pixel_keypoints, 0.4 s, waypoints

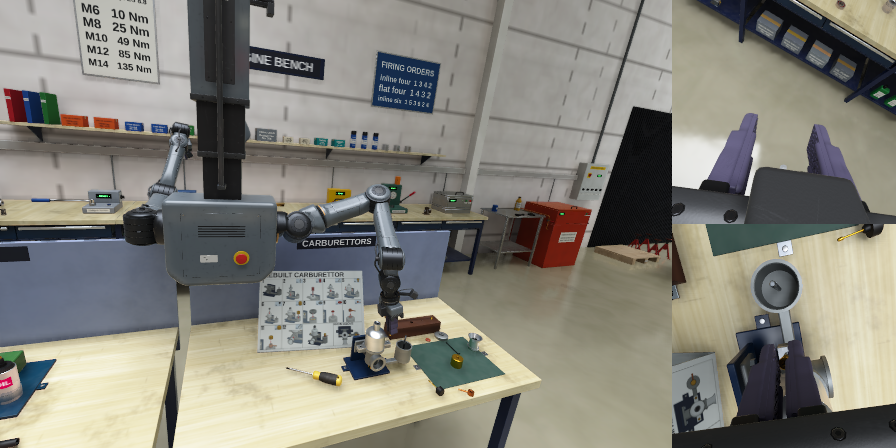R 206 386 1135, 11 93 34, 33 29 -90, 10. L -818 -352 1619, -43 42 80, 80 -23 55, 47. Base. Camera 841, 9 -96 -27

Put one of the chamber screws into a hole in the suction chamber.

R551621503551659498554665507 B500500500
